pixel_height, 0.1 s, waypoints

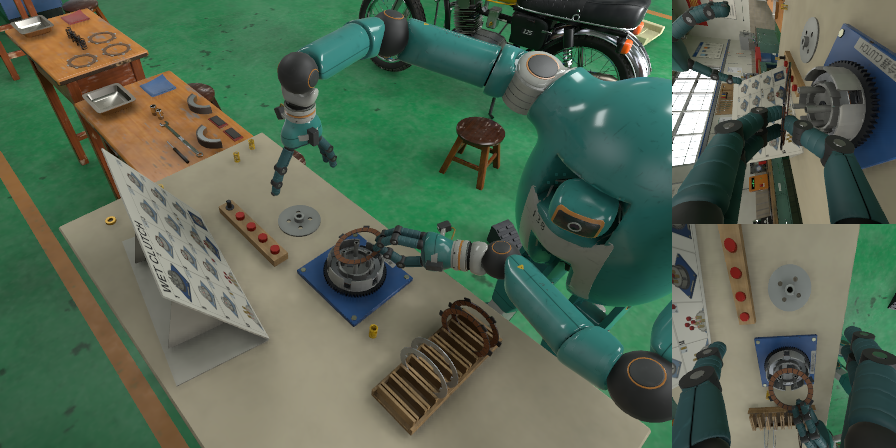R -61 645 764, 0 100 2, 75 -1 67, 126, tips 0 -75 146, 12 74 147, -12 74 147. L 103 723 627, -91 24 34, 23 97 -8, 0, tips 0 6 145, 12 -7 146, -12 -7 146. Base. Camera 848, 1 72 69, 100 -1 0

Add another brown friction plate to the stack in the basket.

R303173202500501500500i500500500 L377255095502498503500t500473483i500523487m500521489 B500500500
